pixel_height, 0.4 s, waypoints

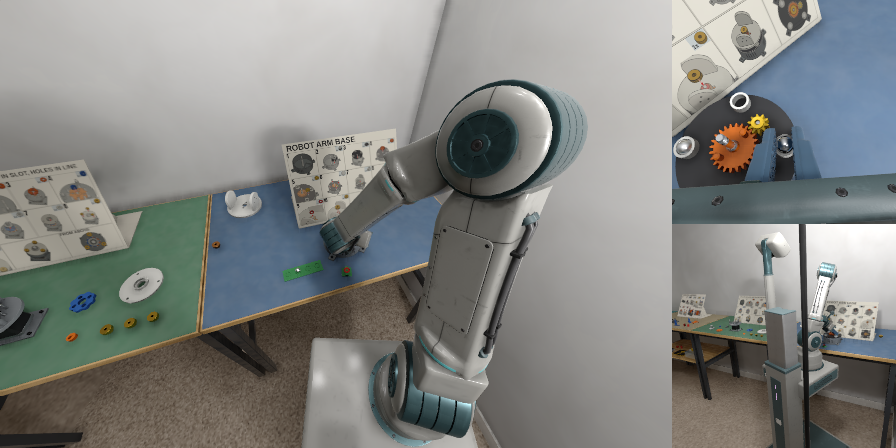R 71 561 466, 29 72 63, 91 0 -42, 15. Base. Head 2 48. Camera 643, 0 74 67, 100 0 0

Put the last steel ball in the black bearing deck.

R357232083500500500515 B500500500 E500499
